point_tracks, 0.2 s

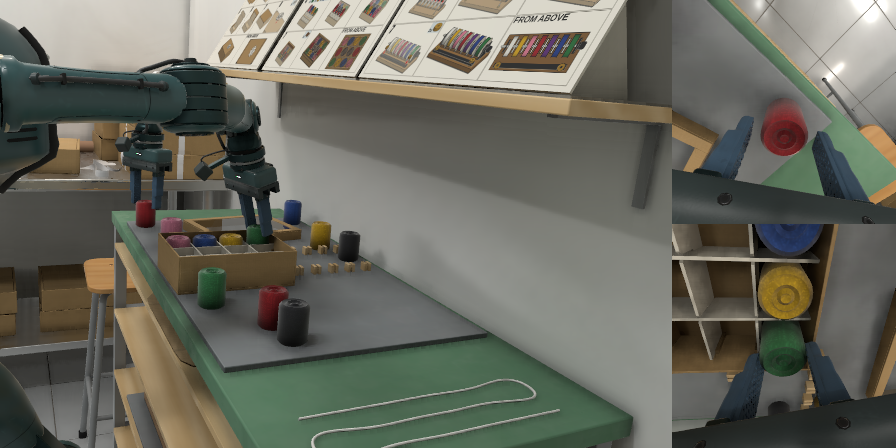R -146 4 1190, 11 91 40, -67 -23 71, 41. L -427 -53 1415, -10 97 22, -83 -20 52, 58. Base. Camera 369, 9 -97 -22
0: (247.1, 164.7, 1.142)
1: (267.1, 228.7, 1.168)
2: (248.4, 221.3, 1.211)
10: (146.7, 146.3, 1.389)
11: (133.6, 196.5, 1.435)
12: (157.0, 202.7, 1.395)
base: (0.000, 0.000, 0.000)

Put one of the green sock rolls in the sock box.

0: (247.1, 164.7, 1.142)
1: (269.4, 229.6, 1.163)
2: (246.3, 220.5, 1.216)
10: (146.6, 146.2, 1.388)
11: (137.0, 197.3, 1.429)
12: (153.4, 201.7, 1.401)
